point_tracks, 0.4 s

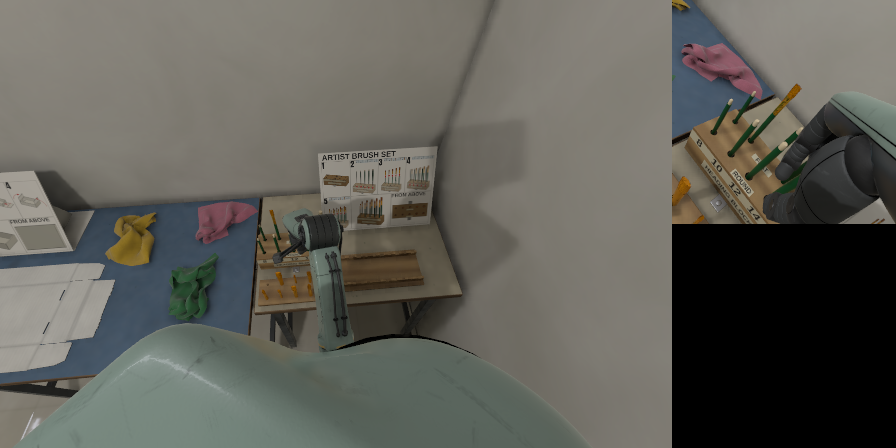R -109 59 826, -3 56 83, -43 -75 50, 7, tips 19 38 149, 21 75 150, 8 52 90, -13 49 80. Base. Head 40 54. Camera 1677, 0 -58 -81
0: (293.8, 219.9, 0.727)
1: (299.2, 247.0, 0.820)
2: (295.8, 239.8, 0.833)
3: (0.019, 0.038, 0.149)
4: (0.021, 0.075, 0.150)
5: (0.008, 0.052, 0.090)
6: (-0.013, 0.049, 0.080)
base: (0.000, 0.000, 0.000)
head: (0.692, 0.951)

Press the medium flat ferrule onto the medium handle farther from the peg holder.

0: (304.3, 243.1, 0.780)
1: (308.8, 267.0, 0.871)
2: (304.3, 260.5, 0.884)
3: (0.020, 0.038, 0.149)
4: (0.021, 0.074, 0.150)
5: (0.008, 0.052, 0.089)
head: (0.690, 0.951)
